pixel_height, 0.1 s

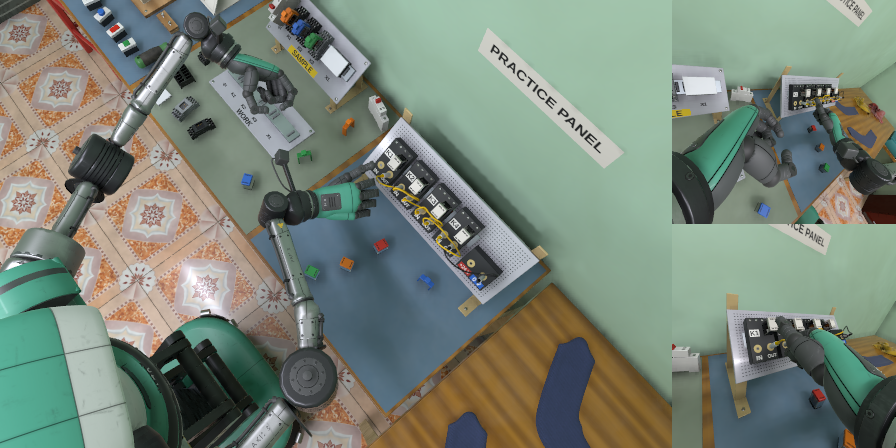R 50 992 401, 43 79 45, 90 -42 -11, 0, tips 65 96 80, 22 55 80, 5 55 84, -12 51 79, -29 49 69. L -128 886 524, 23 47 -85, -90 -23 -38, 12, tips 18 -28 106, 18 -66 108, 6 -44 74, -10 -40 66, -22 -39 60. Base. Camera 1125, 0 95 30, 100 0 0

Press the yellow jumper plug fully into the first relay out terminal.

R361182137489496502500t499500500i500500500m500500501r500500500l500500500 L274113238500500500501t500500500i500500500m500500499r500500500l500500500 B500500500
